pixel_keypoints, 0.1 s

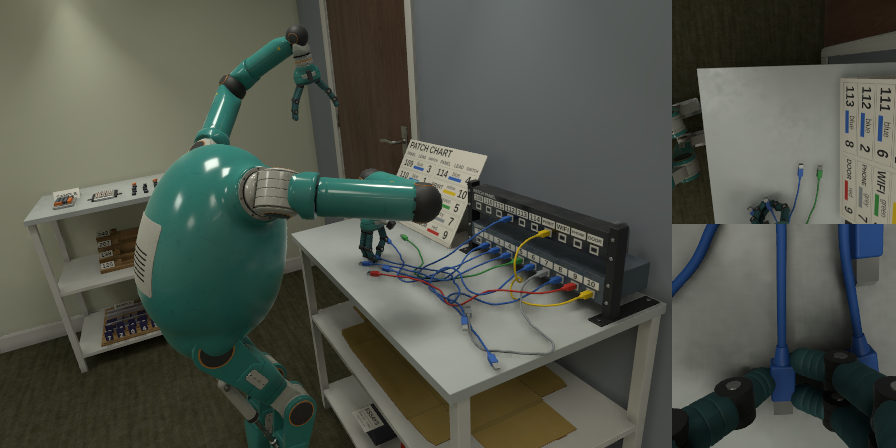R 120 95 1421, 8 93 35, -70 31 -65, 7, tips 0 -13 144, 12 11 146, -12 11 146. L -69 -387 1568, 23 85 47, 92 -35 19, 126, tips 0 75 145, 12 -74 147, -12 -74 147. Base. Camera 1413, -11 -93 -35

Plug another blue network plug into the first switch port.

R536484496540539493536541498t500532481i500476488m500477488 L470274500 B500500500
